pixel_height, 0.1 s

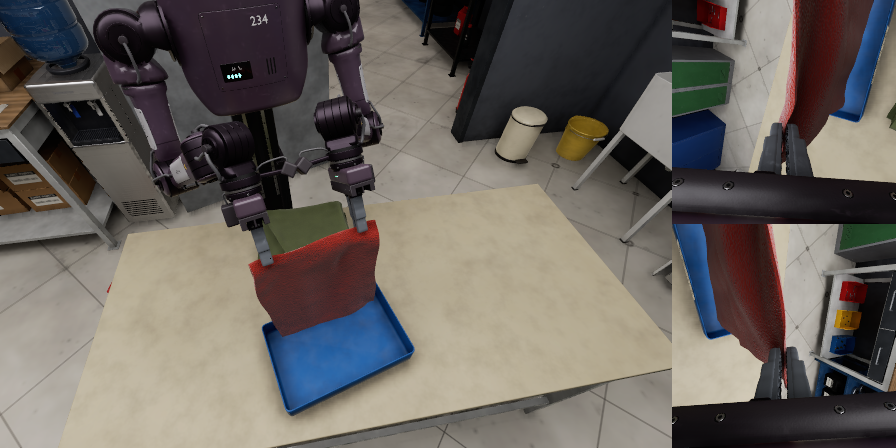R -130 486 327, 23 82 -52, 33 -57 -75, 5. L 48 486 404, 23 82 -53, -33 57 75, 4. Base. Camera 867, 0 77 64, 100 0 0

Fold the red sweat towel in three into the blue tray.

R265258370502500501502 L357227369502500500496 B500500500
